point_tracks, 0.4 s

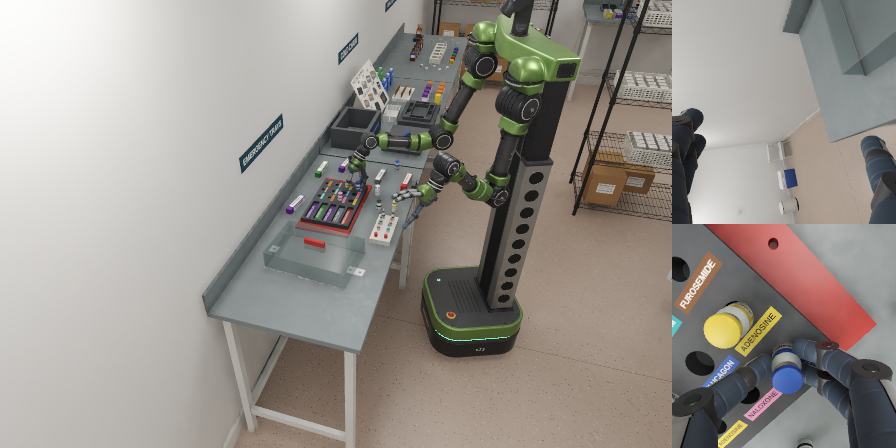R 105 -191 2397, 4 79 62, 87 -33 36, 16, tips 0 -17 145, 12 16 147, -12 16 147. L 237 -44 1767, -82 55 -16, 32 66 68, 126, tips 0 75 145, 12 -74 147, -12 -74 147. Base. Camera 1364, -2 -79 -61
0: (355.9, 163.0, 2.323)
1: (353.2, 185.2, 2.391)
2: (359.4, 183.0, 2.404)
3: (0.000, -0.017, 0.145)
4: (0.012, 0.016, 0.147)
5: (-0.012, 0.016, 0.147)
10: (426.7, 192.9, 1.786)
11: (404.9, 224.3, 1.817)
12: (395.8, 196.8, 1.717)
13: (0.000, 0.075, 0.145)
14: (0.012, -0.074, 0.147)
15: (-0.012, -0.074, 0.147)
base: (0.000, 0.000, 0.000)

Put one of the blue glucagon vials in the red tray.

0: (355.8, 159.8, 2.313)
1: (352.2, 182.4, 2.379)
2: (360.1, 179.6, 2.396)
3: (0.000, -0.022, 0.145)
4: (0.012, 0.020, 0.147)
5: (-0.012, 0.021, 0.147)
10: (426.7, 193.0, 1.786)
11: (405.0, 224.3, 1.816)
12: (395.9, 196.8, 1.717)
